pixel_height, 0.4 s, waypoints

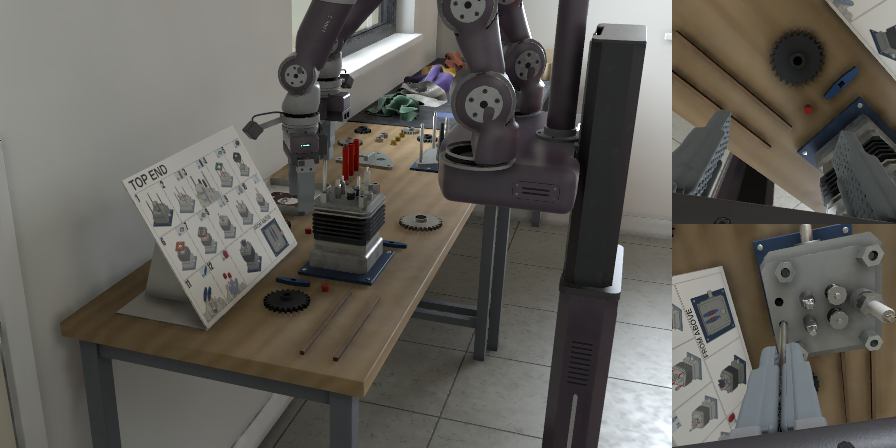R -22 449 1547, 1 100 0, 94 -1 -34, 6. L -61 473 1352, 1 100 0, -21 0 98, 80. Base. Camera 694, 0 36 93, 100 0 0

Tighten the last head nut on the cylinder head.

R324156237500500500494 L301195221 B500500500
